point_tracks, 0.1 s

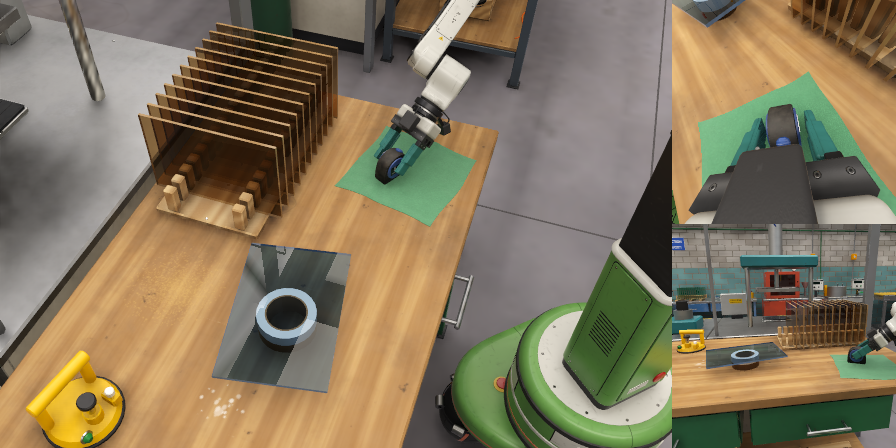R 123 -139 1542, -57 81 14, -67 -55 50, 56. Camera 1105, 0 -66 -75
0: (421.2, 116.2, 1.525)
1: (402.0, 169.6, 1.523)
2: (378.0, 152.4, 1.561)

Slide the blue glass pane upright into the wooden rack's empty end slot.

0: (427.1, 101.3, 1.508)
1: (408.3, 155.8, 1.505)
2: (382.6, 137.8, 1.545)
